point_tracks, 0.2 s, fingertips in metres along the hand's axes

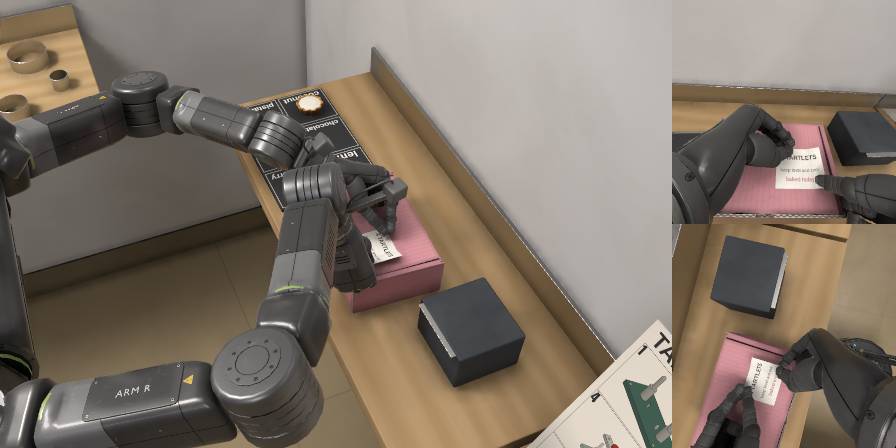R 50 58 1174, 22 0 98, 20 98 -5, 0, tips 17 46 122, 17 55 124, 7 43 66, -10 41 58, -22 40 53. L 79 4 1216, 39 90 19, -81 44 -40, 0, tips 15 -41 124, 24 -50 125, 6 -49 125, -10 -41 61, -21 -40 55. Base. Camera 985, 1 -68 -74
0: (352.1, 264.5, 1.057)
1: (366.0, 254.2, 1.175)
2: (368.6, 266.9, 1.174)
3 thumb: (0.017, 0.046, 0.122)
4 index: (0.017, 0.055, 0.124)
5 middle: (0.007, 0.043, 0.066)
6 ring: (-0.010, 0.041, 0.058)
7 little: (-0.022, 0.040, 0.053)
10: (355.1, 156.3, 1.194)
11: (379.5, 228.0, 1.212)
12: (389.2, 222.5, 1.220)
13 thumb: (0.015, -0.041, 0.124)
14 index: (0.024, -0.050, 0.125)
15 middle: (0.006, -0.049, 0.125)
16 ring: (-0.010, -0.041, 0.061)
17 little: (-0.021, -0.040, 0.055)
base: (0.000, 0.000, 0.000)

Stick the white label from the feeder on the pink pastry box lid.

0: (352.1, 265.7, 1.062)
1: (365.9, 255.4, 1.180)
2: (368.5, 268.1, 1.179)
3 thumb: (0.019, 0.072, 0.107)
4 index: (0.021, 0.031, 0.110)
5 middle: (0.007, 0.043, 0.064)
6 ring: (-0.010, 0.042, 0.056)
7 little: (-0.021, 0.040, 0.052)
10: (348.2, 159.8, 1.194)
11: (372.6, 231.6, 1.212)
12: (382.5, 226.0, 1.220)
13 thumb: (0.015, -0.045, 0.123)
14 index: (0.023, -0.048, 0.125)
15 middle: (0.005, -0.049, 0.124)
